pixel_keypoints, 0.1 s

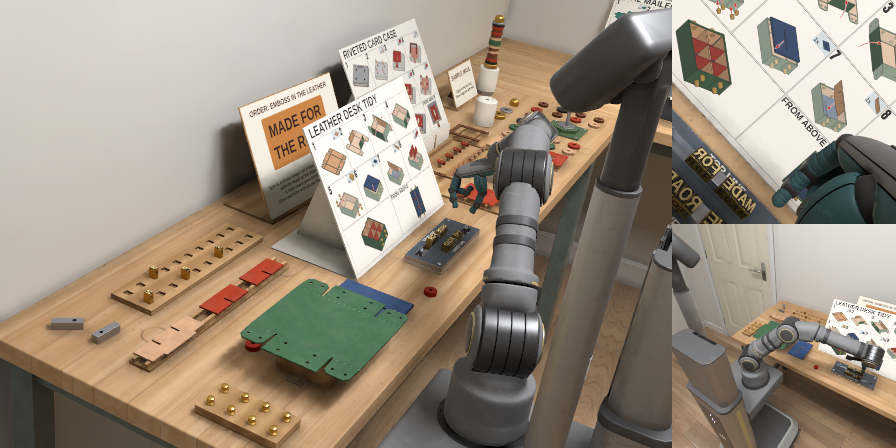R 259 -38 1877, -12 88 46, -87 -31 38, 14, tips 13 20 105, 13 58 106, 6 36 62. Base. Camera 887, 12 -88 -46

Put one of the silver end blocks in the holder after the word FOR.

R637390500636475499618466501t500499500i500502500m499500502 B500500500
